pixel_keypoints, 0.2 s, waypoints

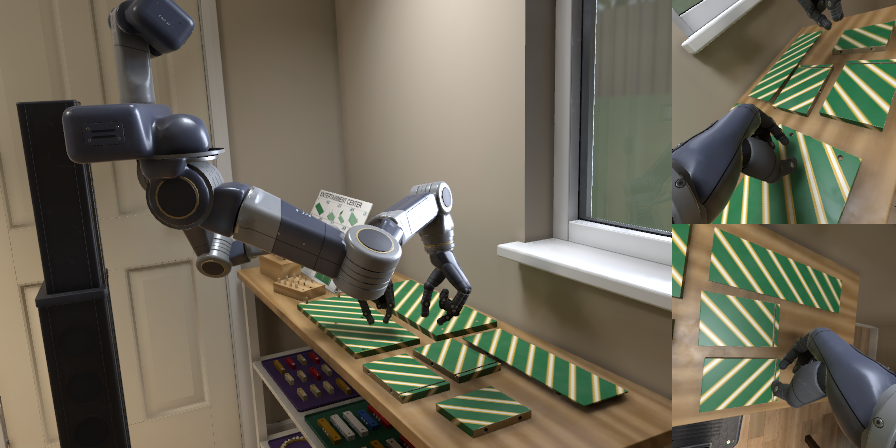R 200 185 1205, -43 89 13, 90 44 -5, 9, tips 15 29 124, 15 63 125, 6 43 75, -10 41 66, -22 39 60. L 102 225 1416, 9 100 -1, -96 10 26, 10, tips 15 -29 124, 15 -64 125, 6 -43 74, -10 -40 66, -21 -39 59. Base. Camera 1330, -6 -98 -20

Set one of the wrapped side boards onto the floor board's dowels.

R632586487593654488608668486i500501500m500500500r500500500l501500499 L544572482541649481556648479t500500500i500500500m500500500r500499500l500500500
